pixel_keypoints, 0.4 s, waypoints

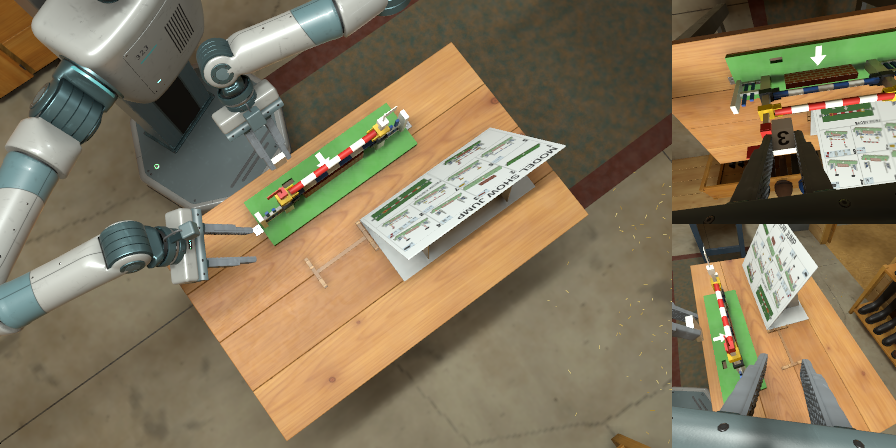R -176 43 1143, 63 2 77, 14 98 -14, 46. L -124 -140 1237, 33 57 75, 81 -58 8, 29. Base. Camera 2292, 1 -14 -99

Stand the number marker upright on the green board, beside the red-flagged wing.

R362531500409506500413555500 L426375628451421618445429620 B500500500
